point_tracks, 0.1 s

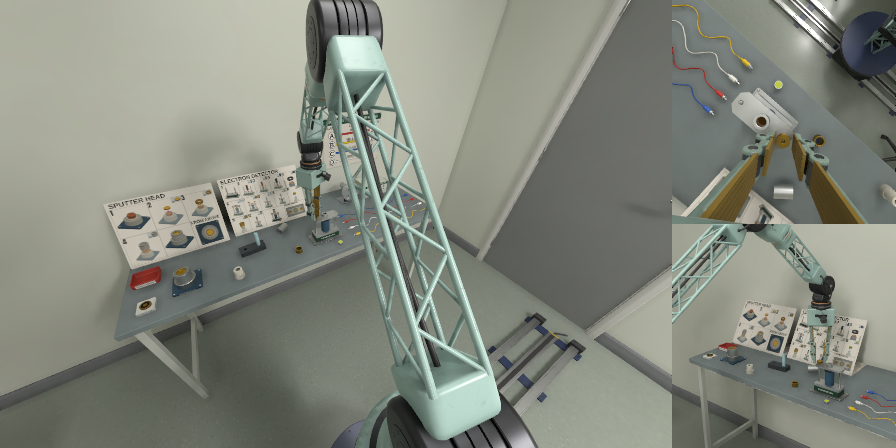R -103 -50 1073, 0 80 60, -47 53 -71, 33. Base. Camera 776, 0 -80 -61
0: (311.9, 190.5, 1.001)
1: (316.4, 209.9, 1.092)
2: (310.5, 215.5, 1.055)
base: (0.000, 0.000, 0.000)

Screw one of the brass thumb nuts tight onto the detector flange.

0: (311.9, 190.5, 1.001)
1: (314.6, 211.6, 1.080)
2: (312.3, 213.7, 1.066)
